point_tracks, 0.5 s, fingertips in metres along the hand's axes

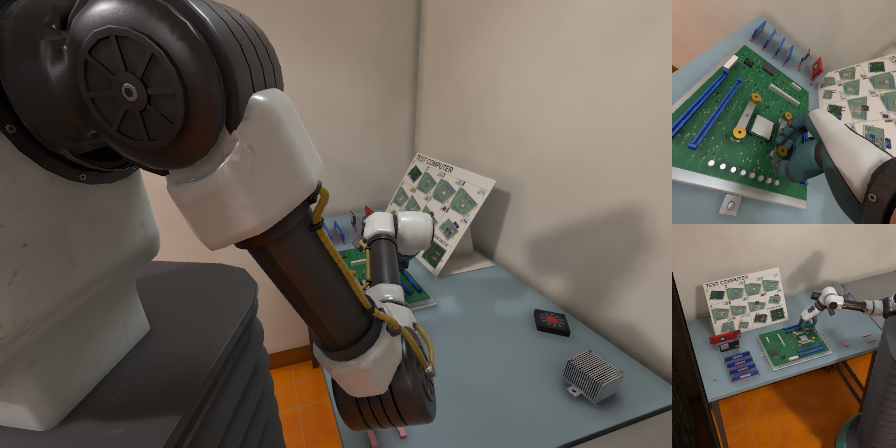R 135 145 776, 6 90 43, -10 -43 90, 20, tips 15 30 124, 24 65 125, 6 64 126, -10 40 65, -21 39 58. Base. Camera 510, -6 -91 -41
0: (389.5, 239.1, 0.724)
1: (390.9, 285.8, 0.758)
2: (386.8, 276.3, 0.794)
3 thumb: (0.015, 0.030, 0.124)
4 index: (0.024, 0.065, 0.125)
5 middle: (0.006, 0.064, 0.126)
6 ring: (-0.010, 0.040, 0.065)
7 little: (-0.021, 0.039, 0.058)
base: (0.000, 0.000, 0.000)

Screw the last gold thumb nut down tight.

0: (391.8, 238.0, 0.727)
1: (397.0, 282.1, 0.770)
2: (381.3, 278.6, 0.785)
4 index: (0.024, 0.064, 0.126)
6 ring: (-0.010, 0.040, 0.066)
7 little: (-0.021, 0.039, 0.059)
